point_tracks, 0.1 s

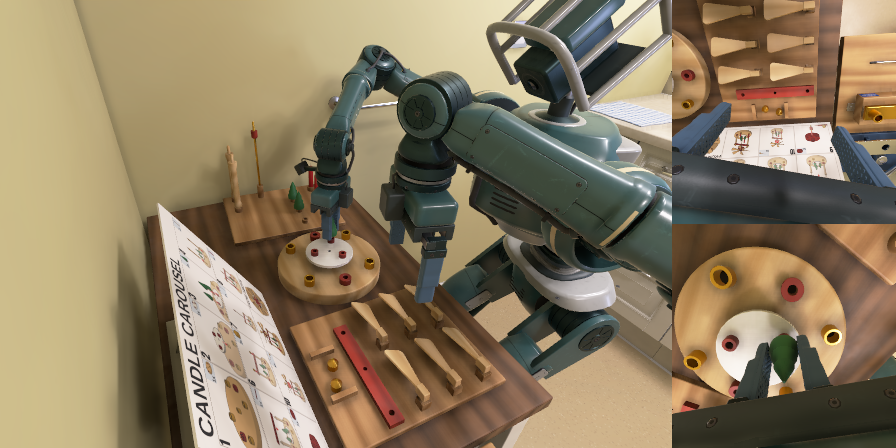R -12 14 884, -2 83 56, 40 -51 76, 29. L 98 51 514, -2 83 55, 15 55 -82, 110. Base. Camera 1388, 2 -83 -55
0: (330.6, 182.9, 0.817)
1: (325.2, 234.6, 0.865)
2: (333.9, 223.6, 0.903)
10: (421.2, 180.6, 0.448)
11: (424.8, 294.8, 0.460)
12: (394.9, 233.2, 0.567)
base: (0.000, 0.000, 0.000)

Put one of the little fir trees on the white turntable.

0: (330.9, 184.3, 0.818)
1: (326.1, 235.1, 0.869)
2: (333.7, 225.5, 0.901)
